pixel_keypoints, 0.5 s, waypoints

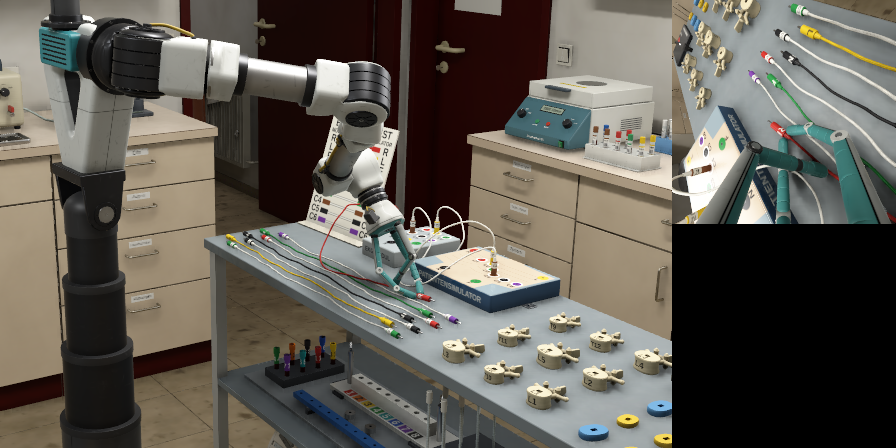R 169 141 2173, 42 89 -20, -56 42 72, 38, tips 0 53 154, 11 5 199, -10 5 199. Base. Camera 763, 2 -96 -28

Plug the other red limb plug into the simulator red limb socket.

R555525500586597503575606496t500500500i486496494m515495495 B500500500
